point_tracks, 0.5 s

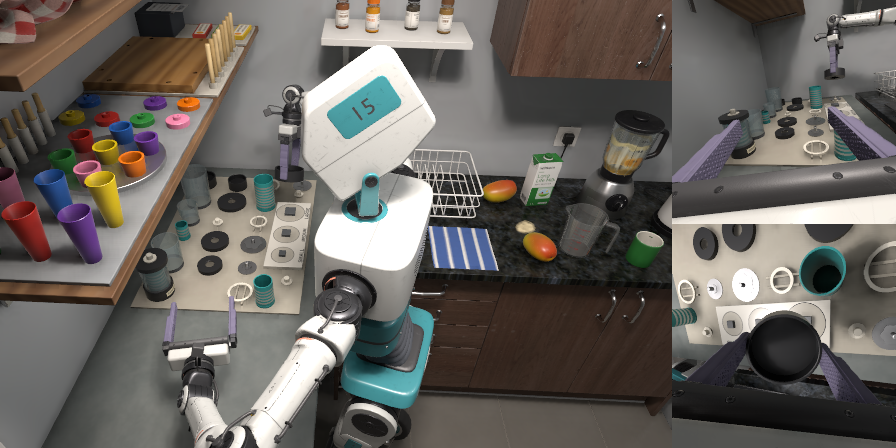R -159 -177 1639, -9 94 34, 25 -31 92, 99. L -329 203 1187, -16 -63 76, 99 -9 13, 128. Base. Camera 1105, 1 -77 -64
0: (290.3, 136.3, 1.598)
1: (282.4, 175.1, 1.585)
2: (294.1, 167.6, 1.694)
10: (199.4, 344.8, 1.096)
11: (232.5, 301.5, 1.197)
12: (171.3, 308.1, 1.177)
base: (0.000, 0.000, 0.000)

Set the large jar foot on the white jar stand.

0: (290.2, 144.3, 1.595)
1: (279.3, 182.7, 1.599)
2: (295.6, 173.7, 1.694)
10: (199.4, 344.8, 1.096)
11: (232.5, 301.6, 1.196)
12: (171.3, 308.1, 1.177)
